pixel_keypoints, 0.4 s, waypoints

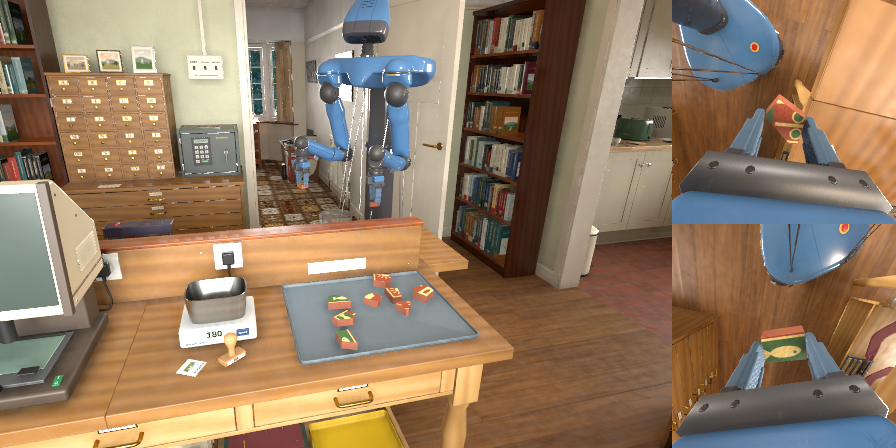R -189 -231 2266, 0 94 34, 61 27 -75, 57. L 190 -122 1960, 0 94 33, 29 32 -90, 53. Base. Camera 642, 0 -94 -34

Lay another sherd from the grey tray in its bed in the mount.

R465406500463435497468438502 L539425500541463503536459496 B519472519
